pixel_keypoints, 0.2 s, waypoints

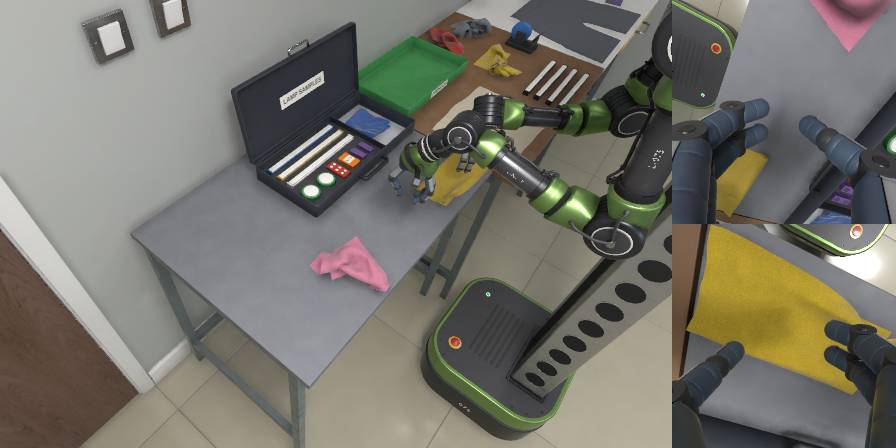R 385 -197 1333, -5 62 78, -18 77 -62, 65, tips 0 -42 145, 12 41 147, -12 41 147. L 182 -75 1104, -9 61 78, -95 -29 12, 24, tips 0 21 145, 12 -20 146, -12 -20 146. Base. Camera 1761, 5 -63 -77

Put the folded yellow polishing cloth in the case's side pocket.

R633362506624394506618423503t500500500i500500500m500500500 L567406478548457477569461480t500501500i500499500m500499500 B500500500
